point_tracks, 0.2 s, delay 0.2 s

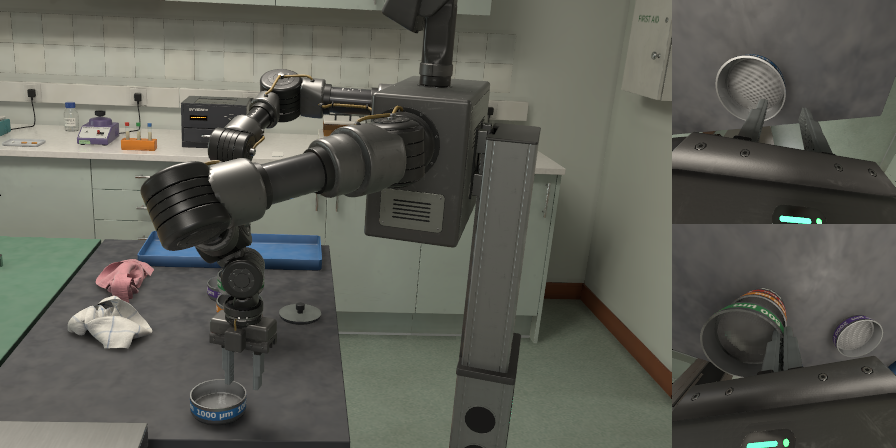R -245 107 1603, -5 95 30, -68 -25 69, 2. L -168 282 1283, -4 95 30, 96 13 -26, 44. Base. Camera 743, 5 -95 -30
0: (227.1, 219.7, 1.567)
1: (229.9, 271.6, 1.595)
2: (224.2, 268.6, 1.611)
10: (242.4, 317.9, 1.246)
11: (258.6, 381.3, 1.274)
12: (226.2, 374.9, 1.291)
base: (0.000, 0.000, 0.000)

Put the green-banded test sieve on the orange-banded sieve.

0: (226.3, 220.3, 1.568)
1: (228.8, 272.0, 1.598)
2: (223.6, 269.3, 1.611)
10: (242.3, 318.8, 1.247)
11: (258.5, 382.3, 1.275)
12: (226.0, 375.8, 1.291)
